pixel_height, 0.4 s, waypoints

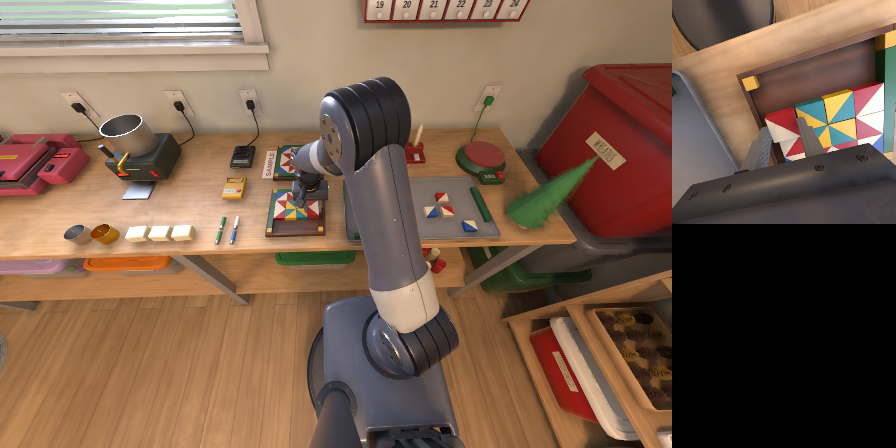R -81 638 474, 0 100 1, -100 0 -4, 39. Base. Camera 687, 0 84 54, 100 0 0

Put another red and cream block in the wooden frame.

R312209038500500500497 B500500500
